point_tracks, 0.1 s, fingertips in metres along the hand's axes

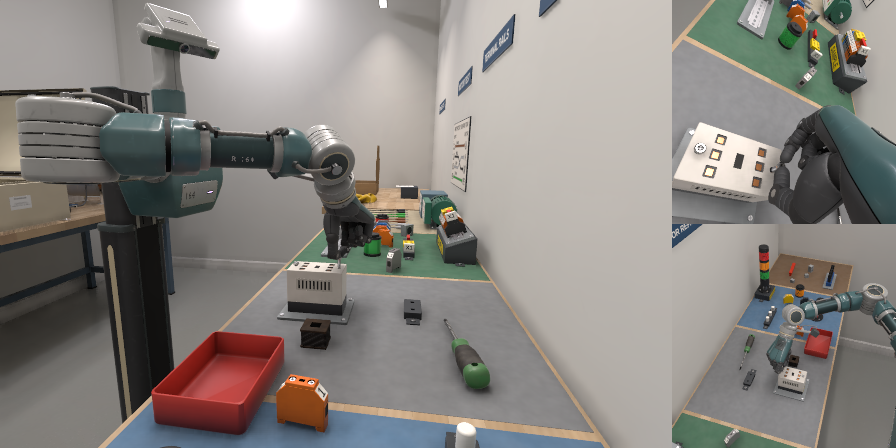R 9 67 703, -3 98 20, 41 -18 89, 0, tips 18 34 106, 19 55 108, 6 44 67, -10 41 59, -22 40 53. Base. Camera 302, 0 -98 -19
0: (341.8, 195.0, 0.678)
1: (337.6, 260.3, 0.694)
2: (341.9, 257.5, 0.712)
3 thumb: (0.018, 0.034, 0.106)
4 index: (0.019, 0.055, 0.108)
5 middle: (0.006, 0.044, 0.067)
6 ring: (-0.010, 0.041, 0.059)
7 little: (-0.022, 0.040, 0.053)
base: (0.000, 0.000, 0.000)

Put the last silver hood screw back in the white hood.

0: (341.7, 196.3, 0.679)
1: (337.4, 261.5, 0.695)
2: (341.8, 258.6, 0.713)
3 thumb: (0.019, 0.038, 0.104)
4 index: (0.020, 0.052, 0.106)
5 middle: (0.007, 0.044, 0.067)
7 little: (-0.021, 0.040, 0.054)
